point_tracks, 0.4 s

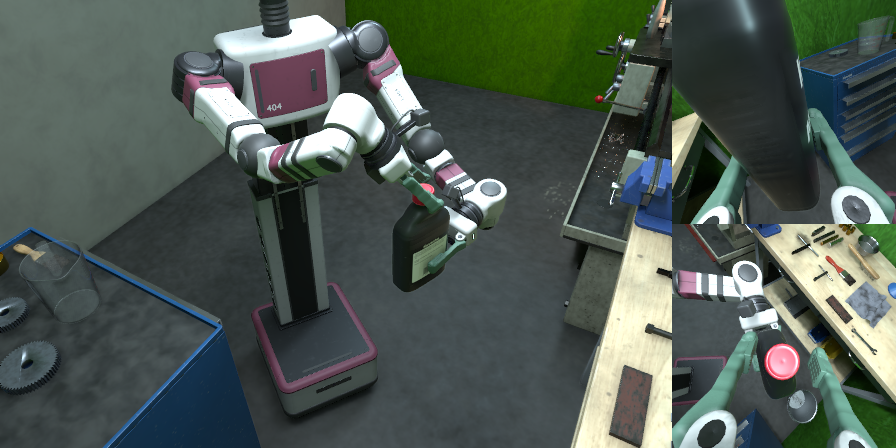R 163 -60 904, 68 50 54, 15 63 -77, 64. L 173 63 1014, -75 57 -33, -63 -48 62, 55. Camera 1789, -5 -76 -64
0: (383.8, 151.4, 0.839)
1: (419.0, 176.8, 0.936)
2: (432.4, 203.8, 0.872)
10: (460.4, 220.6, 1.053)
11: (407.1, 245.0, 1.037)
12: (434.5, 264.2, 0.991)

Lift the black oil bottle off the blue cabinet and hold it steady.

0: (388.3, 144.9, 0.841)
1: (418.3, 177.8, 0.939)
2: (429.5, 204.0, 0.872)
10: (468.1, 217.4, 1.042)
11: (417.4, 247.3, 1.029)
12: (441.9, 261.8, 0.985)
